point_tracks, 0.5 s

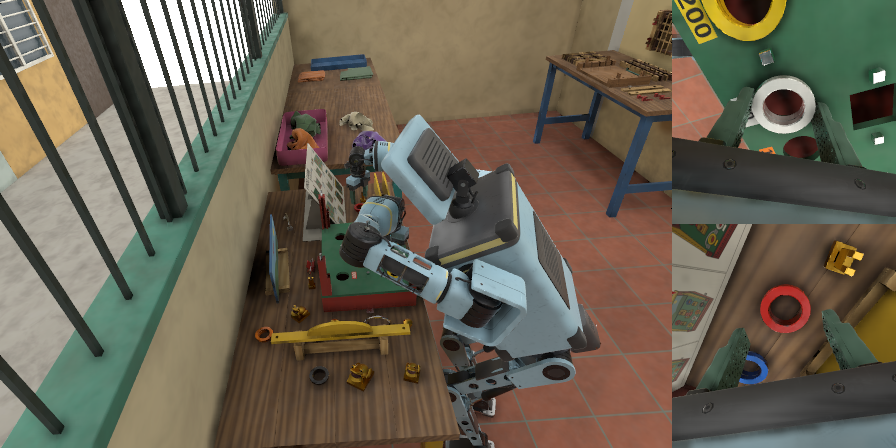R 107 -121 1868, 8 81 58, 69 -46 56, 71. L 204 108 1483, 8 80 59, -87 -23 44, 57. Base. Camera 1065, -8 -81 -58
0: (357.1, 173.7, 1.798)
1: (351.7, 201.0, 1.842)
2: (364.8, 192.5, 1.893)
10: (390.8, 226.4, 1.412)
11: (381.2, 249.8, 1.499)
12: (400.8, 255.4, 1.466)
base: (0.000, 0.000, 0.000)

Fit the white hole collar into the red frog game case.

0: (357.2, 173.7, 1.798)
1: (351.7, 201.0, 1.842)
2: (364.8, 192.5, 1.893)
10: (390.8, 228.2, 1.416)
11: (382.4, 251.8, 1.502)
12: (399.5, 256.7, 1.473)
